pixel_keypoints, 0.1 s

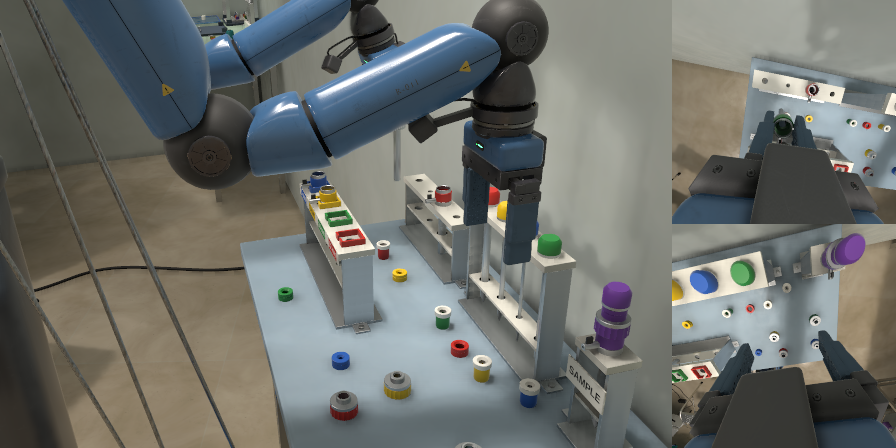R 183 9 748, 4 90 43, 24 41 -88, 94. L 110 -195 1143, 33 82 47, 25 41 -88, 29. Base. Camera 584, -4 -90 -43

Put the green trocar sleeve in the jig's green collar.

R664361500 L522240462546342475542338453 B500500500
